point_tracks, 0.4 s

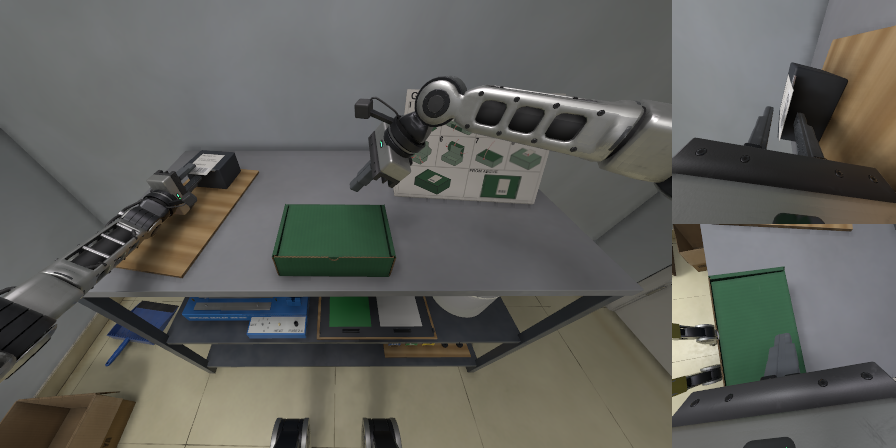R 44 -84 476, -52 45 72, 1 -84 54, 0. L -419 -149 658, 14 -71 69, 0 70 71, 31. Base. Head 0 46. Camera 452, 0 -70 -72
0: (396.3, 143.5, 0.389)
1: (355.8, 187.1, 0.471)
2: (355.4, 180.1, 0.481)
10: (165.5, 198.0, 0.575)
11: (196.2, 179.5, 0.676)
12: (188.5, 164.7, 0.640)
base: (0.000, 0.000, 0.000)
head: (-0.001, 0.799)

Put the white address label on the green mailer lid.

0: (396.3, 143.5, 0.389)
1: (355.8, 187.3, 0.470)
2: (355.4, 180.0, 0.482)
10: (165.5, 198.0, 0.575)
11: (194.0, 175.2, 0.665)
12: (190.9, 169.3, 0.651)
head: (0.002, 0.797)
